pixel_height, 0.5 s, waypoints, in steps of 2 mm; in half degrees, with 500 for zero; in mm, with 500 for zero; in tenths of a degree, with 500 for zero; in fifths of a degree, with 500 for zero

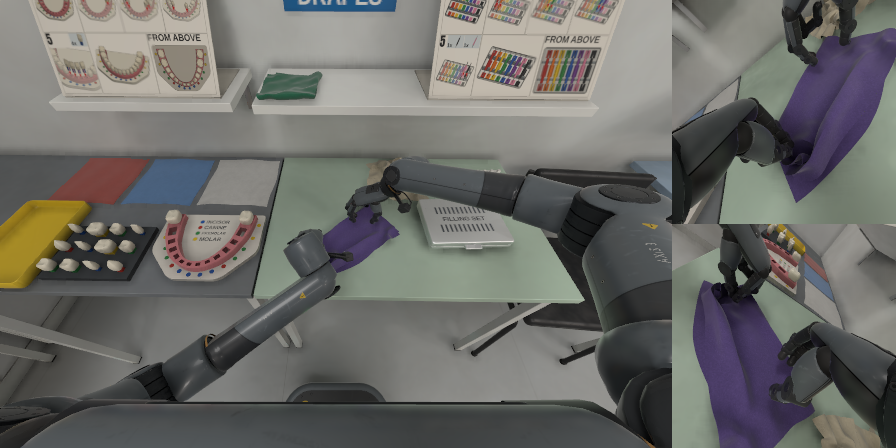R 85 591 483, 1 100 0, -97 1 25, 40, tips 17 18 123, 26 75 125, 6 75 125, -13 40 67. L -54 618 363, 1 100 0, 12 0 -99, 0, tips 16 -42 124, 24 -51 125, 6 -47 125, -14 -43 56. Base. Head 0 52. Camera 1421, 0 79 61, 100 0 0

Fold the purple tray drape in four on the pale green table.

R356221403500500500501t500500500i500500500m500500500r500500500 L316255401t502483494i499509496m500508496r500501501 B500500500
